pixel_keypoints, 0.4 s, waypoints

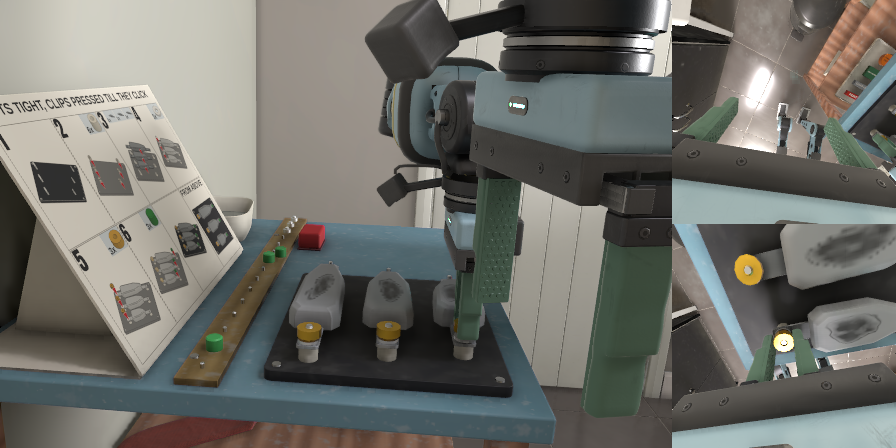R 135 100 622, -2 97 26, 8 -25 96, 23. L 102 50 299, -3 97 25, -16 -26 95, 110. Base. Camera 303, 3 -97 -25

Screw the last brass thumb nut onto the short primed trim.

R639475500621646525635639476 L732277500 B500500500
